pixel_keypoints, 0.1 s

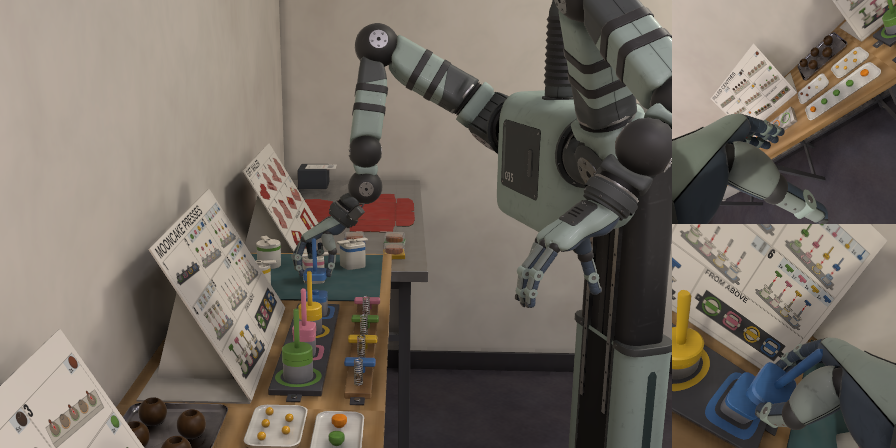R -42 97 1687, -2 100 3, -98 -3 18, 42, tips 12 13 104, 20 67 106, 5 68 105, -8 36 47. L 276 83 1012, 2 96 27, 97 -8 23, 81, tips 13 10 103, 18 -89 104, 3 -89 105, -11 -90 102. Base. Camera 625, -2 -96 -26

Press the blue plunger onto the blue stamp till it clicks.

R479491496489578497467578494t503520496i499485498m500494499r500500500 L726458500 B500500500
